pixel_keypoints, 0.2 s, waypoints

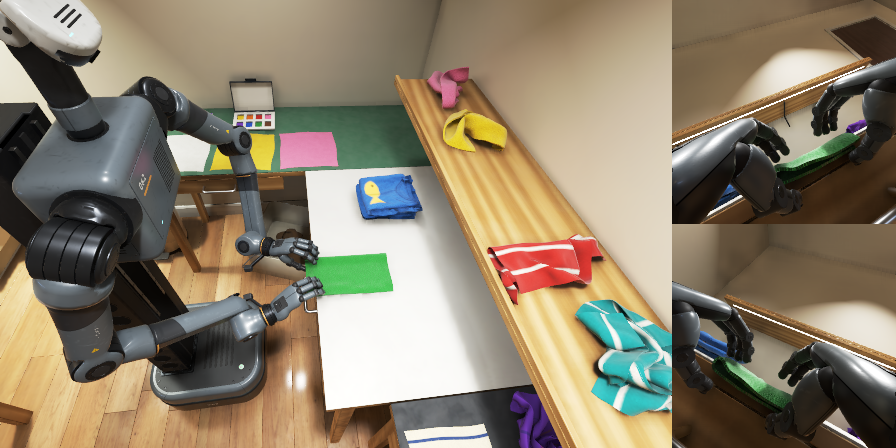R -76 205 1013, 70 -4 71, 52 -66 -55, 50, tips 17 13 123, 27 80 125, 6 80 124, -16 80 121. L -92 132 1077, 80 56 24, -56 51 65, 50, tips 16 -13 124, 27 -80 124, 6 -80 124, -16 -80 121. Base. Camera 1721, 5 -64 -77

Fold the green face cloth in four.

R445607500471606503483585497t500500500i500500500m500500500r500500500 L444528500t500500500m500500500r500500500 B500500500
